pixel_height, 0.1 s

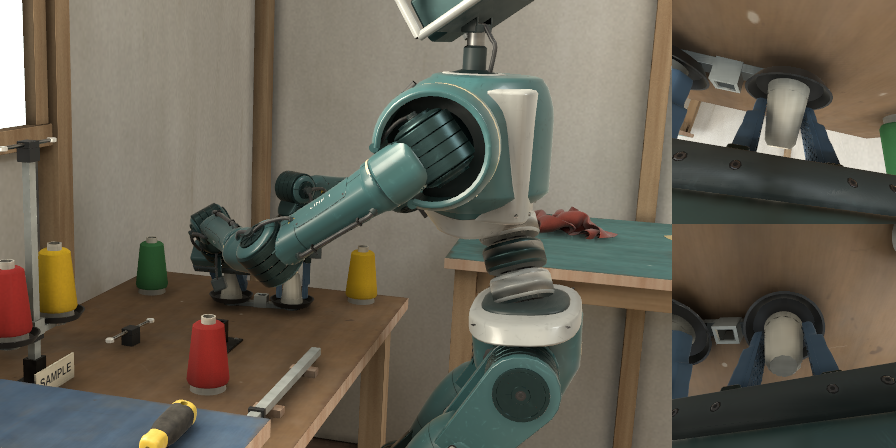R -69 514 1817, 0 100 -1, 100 0 4, 40. L -191 508 1840, 12 72 68, -98 0 17, 38. Base. Camera 550, 1 20 98, 100 -4 0

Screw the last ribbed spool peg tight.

R291290036500517500490 L231282043500501500463
